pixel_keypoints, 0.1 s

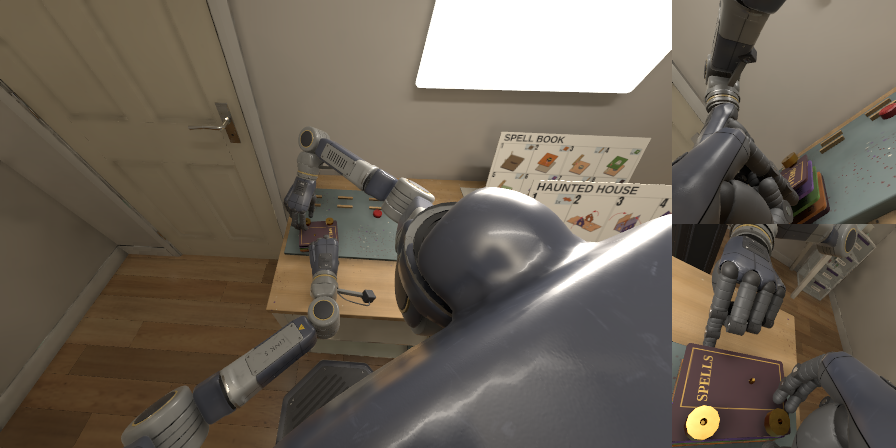R -92 -12 714, 0 62 79, -42 71 -56, 35, tips 15 22 124, 24 72 126, 6 71 125, -10 40 66, -21 39 59. L -15 68 678, -2 -8 100, 2 100 8, 0, tips 21 -44 80, 18 -47 124, 6 -43 74, -10 -40 66, -22 -39 60. Base. Head -41 52. Camera 627, 0 -62 -79

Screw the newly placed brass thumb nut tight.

R466452503473486499466500506t500506500i500495500m500496500r500500500l500500500 L494546500494539501494525500t500500500i500499500m500500500r500500500l500500501 B500500500 E500500
